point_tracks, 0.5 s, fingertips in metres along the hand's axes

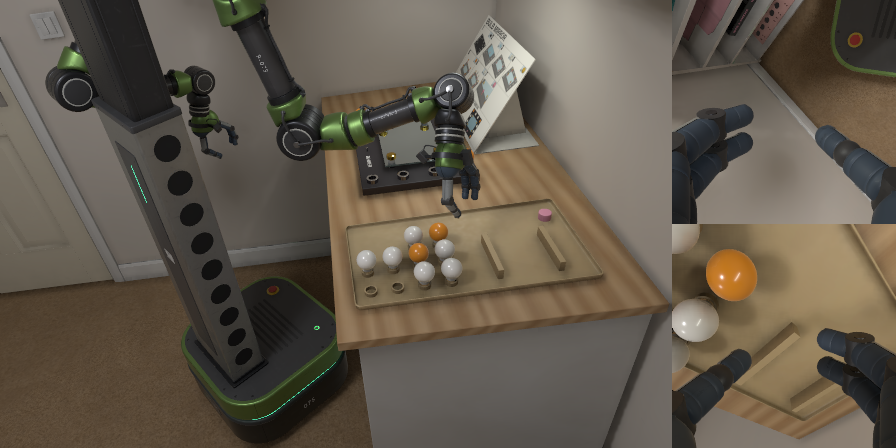R 281 -48 1120, 35 78 52, 56 -61 55, 48, tips 0 -33 146, 12 32 146, -12 32 147. L -356 -247 1635, 40 54 74, -65 74 -19, 46, tips 0 32 145, 12 -31 147, -12 -30 147. Base. Camera 1594, -12 -79 -61
0: (449.6, 154.8, 1.058)
1: (455.4, 210.4, 1.101)
2: (468.5, 192.2, 1.139)
3 thumb: (0.000, -0.033, 0.146)
4 index: (0.012, 0.032, 0.146)
5 middle: (-0.012, 0.032, 0.147)
10: (202.2, 120.6, 1.547)
11: (217.4, 153.5, 1.629)
12: (231.4, 139.1, 1.641)
13 thumb: (0.000, 0.032, 0.145)
14 index: (0.012, -0.031, 0.147)
15 middle: (-0.012, -0.030, 0.147)
base: (0.000, 0.000, 0.000)

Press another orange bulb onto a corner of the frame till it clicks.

0: (438.6, 160.6, 1.053)
1: (437.1, 216.3, 1.101)
2: (446.9, 198.6, 1.145)
3 thumb: (0.000, -0.033, 0.145)
4 index: (0.012, 0.033, 0.146)
5 middle: (-0.012, 0.033, 0.147)
10: (202.0, 120.6, 1.547)
11: (217.3, 153.6, 1.629)
12: (231.3, 139.0, 1.641)
13 thumb: (0.000, 0.033, 0.146)
15 middle: (-0.012, -0.031, 0.146)
